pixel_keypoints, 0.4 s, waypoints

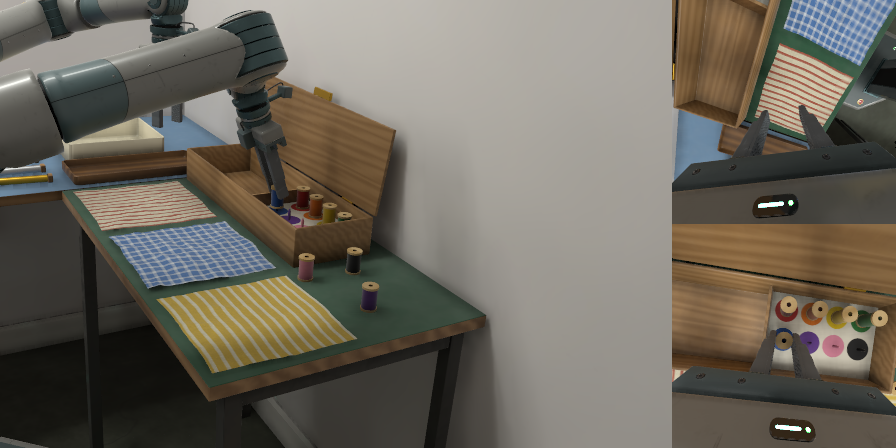R -126 -75 1619, 22 82 52, 52 35 -78, 28. L -373 -233 1655, -8 93 37, -47 29 -83, 54. Base. Camera 1382, 8 -93 -37

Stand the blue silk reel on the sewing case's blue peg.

R427379502436448500446457503 L331261500320347500343338500 B500500500
